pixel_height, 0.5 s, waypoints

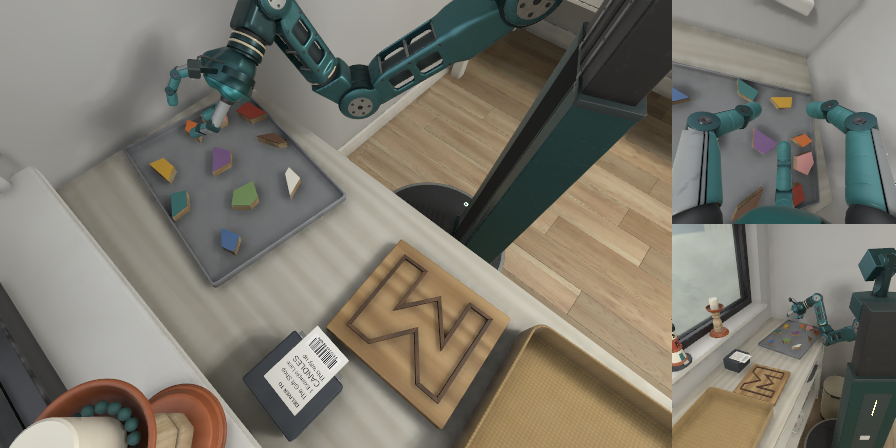R -267 486 495, -74 64 -18, -29 -8 95, 61, tips 0 -39 152, 34 19 152, -33 19 152. Base. Camera 677, 0 88 47, 100 0 0

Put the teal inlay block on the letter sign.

R188128173507486503507t500497500i503502500m497502500 B500500500
